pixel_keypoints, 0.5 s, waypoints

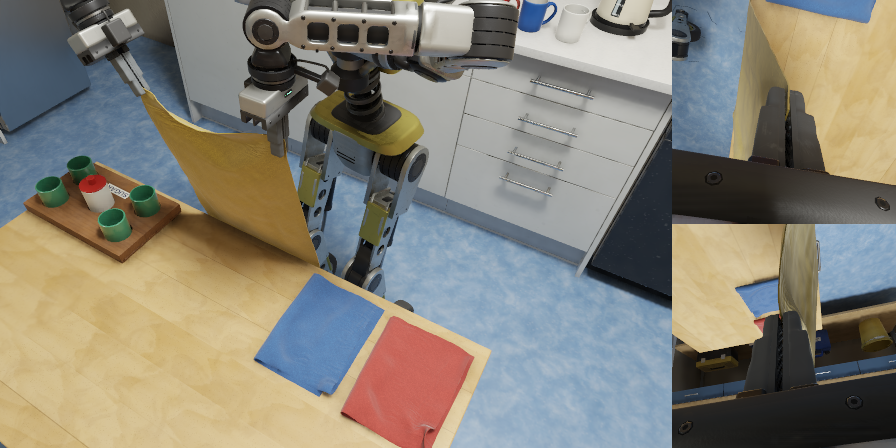R -354 -246 932, 42 79 45, 51 -61 60, 2. L -91 -124 832, -1 69 72, -51 62 -60, 2. Base. Camera 1691, 1 -69 -72

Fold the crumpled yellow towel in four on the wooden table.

R265179493303279495310273492 L442260491444366494450358491 B500500500
